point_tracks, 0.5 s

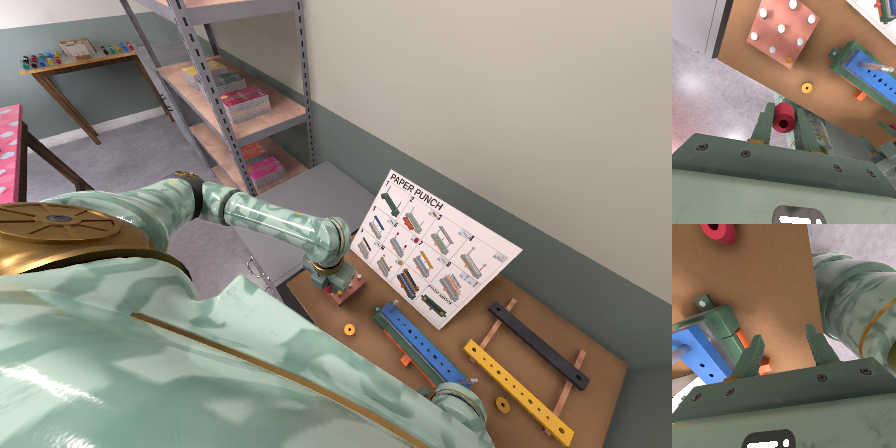R 208 456 547, 0 62 79, -81 46 -36, 58. L -16 156 572, 1 62 79, 85 42 -34, 27. Base. Camera 788, 0 -62 -79
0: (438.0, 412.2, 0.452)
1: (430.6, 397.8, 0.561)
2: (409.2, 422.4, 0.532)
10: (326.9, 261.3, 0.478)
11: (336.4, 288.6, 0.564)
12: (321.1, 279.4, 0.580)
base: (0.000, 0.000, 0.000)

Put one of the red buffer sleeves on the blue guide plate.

0: (438.1, 412.5, 0.452)
1: (430.7, 398.1, 0.561)
2: (409.2, 422.7, 0.532)
10: (326.9, 261.6, 0.477)
11: (335.1, 288.0, 0.565)
12: (322.4, 280.4, 0.578)
base: (0.000, 0.002, -0.246)
